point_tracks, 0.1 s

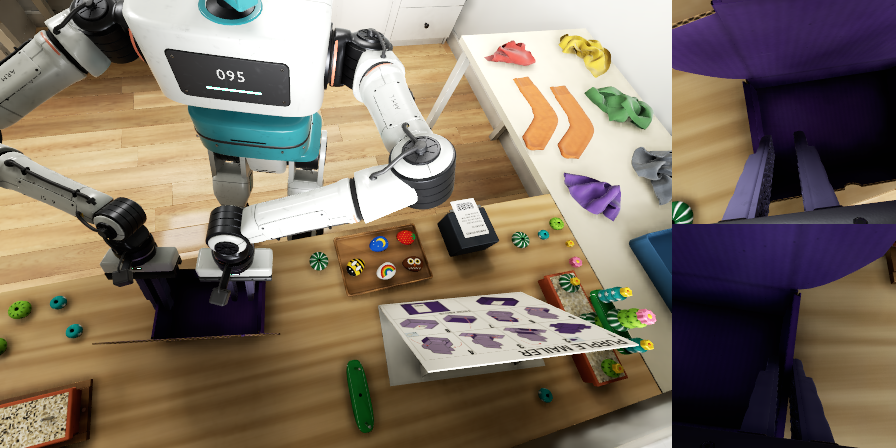R -404 186 715, -7 76 65, -99 1 -13, 12. L -207 156 680, -17 57 81, -98 -2 -19, 23. Base. Camera 819, 11 -40 -91
0: (145.4, 268.7, 0.637)
1: (169.5, 302.2, 0.717)
2: (155.1, 302.8, 0.713)
10: (236.7, 268.9, 0.584)
11: (231.8, 293.3, 0.676)
12: (251.6, 292.9, 0.684)
base: (0.000, 0.000, 0.000)

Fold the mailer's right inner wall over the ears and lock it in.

0: (148.4, 272.5, 0.651)
1: (174.4, 304.3, 0.733)
2: (155.3, 305.1, 0.727)
10: (215.4, 279.7, 0.573)
11: (213.6, 299.2, 0.669)
12: (223.3, 299.3, 0.674)
base: (0.000, 0.000, 0.001)
